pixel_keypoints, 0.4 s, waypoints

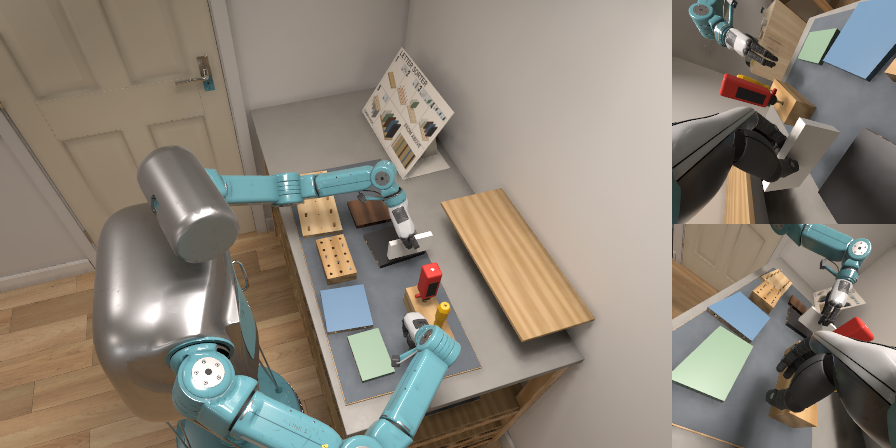R 186 295 1174, 0 63 78, -9 -77 63, 30, tips 15 25 125, 21 69 125, 4 69 126. L 214 49 1364, 36 50 78, -26 -75 60, 10, tips 15 -34 125, 20 -59 126, 4 -60 125. Base. Camera 1219, 0 -63 -78

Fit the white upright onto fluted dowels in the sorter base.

R579640500574690498571658502t500500500i500500500m500500500 L561492498571519496573527501t502479492i499516494m500507497 B500504500
